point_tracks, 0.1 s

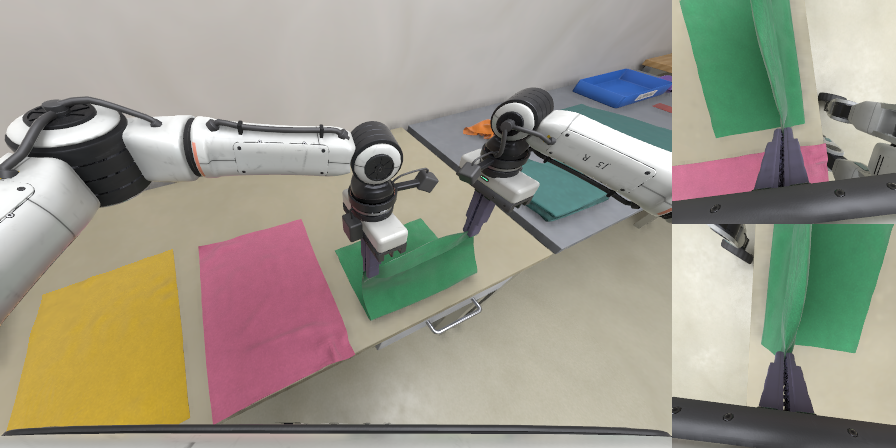R 306 10 556, 12 67 74, -38 -65 65, 3. L 70 90 494, 9 69 72, 38 64 -66, 3. Base. Head 0 50. Camera 1373, 0 -64 -77
0: (488.6, 186.5, 0.468)
1: (474.6, 231.1, 0.549)
2: (467.0, 224.3, 0.564)
10: (370.6, 227.2, 0.408)
11: (372.6, 272.1, 0.486)
12: (367.2, 263.5, 0.501)
base: (0.000, 0.000, 0.000)
head: (0.001, 0.874)

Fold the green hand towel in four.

0: (472.0, 183.3, 0.496)
1: (464.1, 226.8, 0.574)
2: (456.3, 220.1, 0.591)
10: (360.0, 219.6, 0.437)
11: (365.4, 264.4, 0.512)
12: (361.1, 257.6, 0.526)
